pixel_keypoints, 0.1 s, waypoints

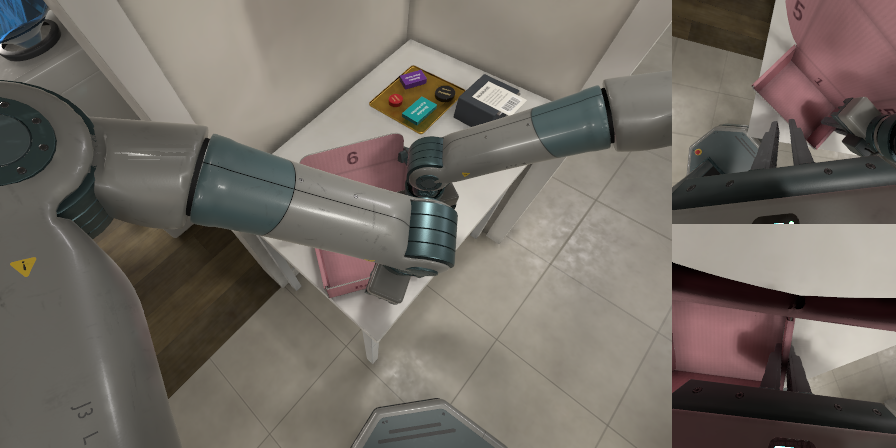R 178 25 776, 10 47 88, 97 -25 3, 9. L 81 80 612, -4 25 97, 37 -89 25, 19. Base. Camera 1539, -10 -47 -88

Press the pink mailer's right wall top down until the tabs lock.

R582475505570518504579514504 L611591534584549521584575544 B500500500
